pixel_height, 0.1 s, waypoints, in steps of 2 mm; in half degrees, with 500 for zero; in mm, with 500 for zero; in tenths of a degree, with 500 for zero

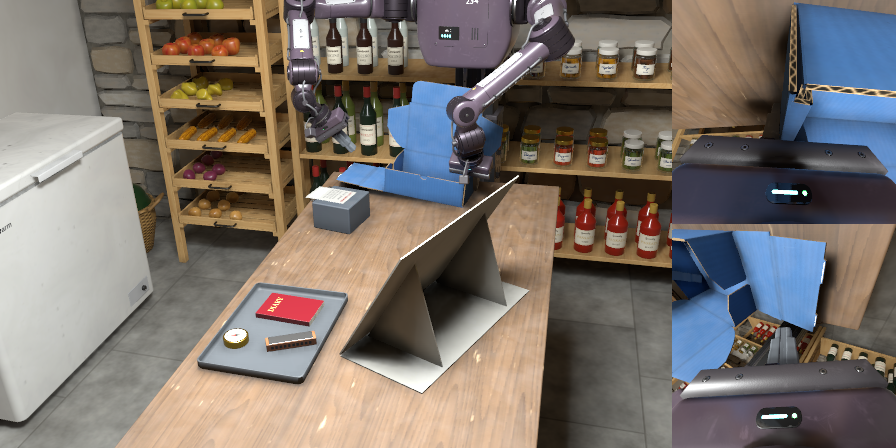R 2 747 2008, 62 78 10, -76 55 35, 0. L 339 829 1869, 14 85 50, -91 -8 41, 9. Base. Camera 1694, -3 45 89, 100 6 0

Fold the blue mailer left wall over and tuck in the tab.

R336154455488502483501 L472184432503500504496 B500500500
